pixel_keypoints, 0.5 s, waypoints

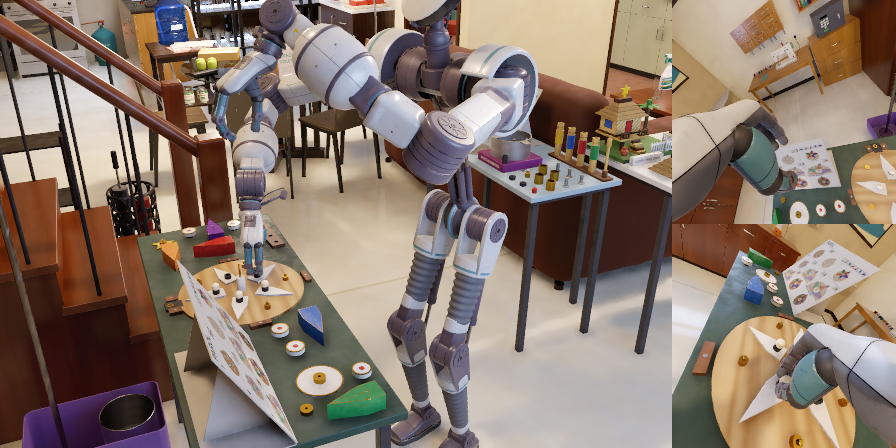R -232 128 1995, 5 90 43, -7 43 -90, 10, tips 22 44 152, 29 73 154, 6 75 154. L -211 -215 1495, 4 90 44, 77 -31 56, 50, tips 22 -23 153, 30 -93 155, 6 -93 154. Camera 1819, -3 -90 -43

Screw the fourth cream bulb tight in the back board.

R418509499424561496419565502t502514495i499490496m500495498 L400276500419350501391361499t500501501i500499500m500500501
